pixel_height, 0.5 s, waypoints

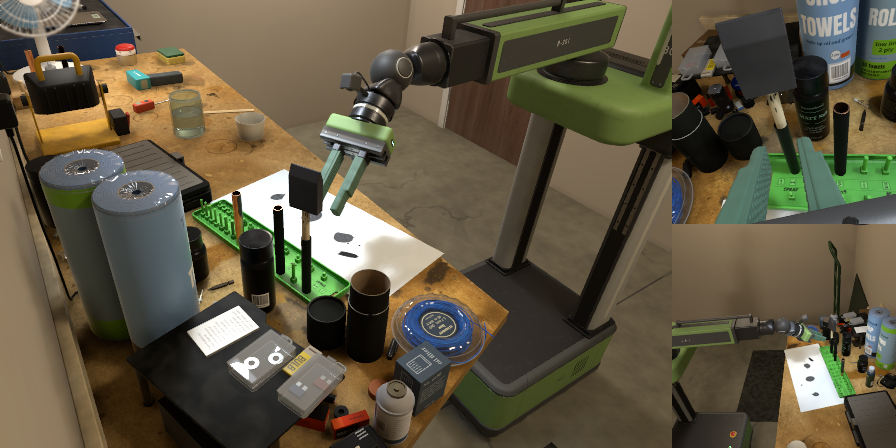R 1 432 673, -40 59 -71, -87 0 49, 26. Camera 572, 2 57 82, 100 -3 0

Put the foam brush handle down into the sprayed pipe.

R341189139500500500500
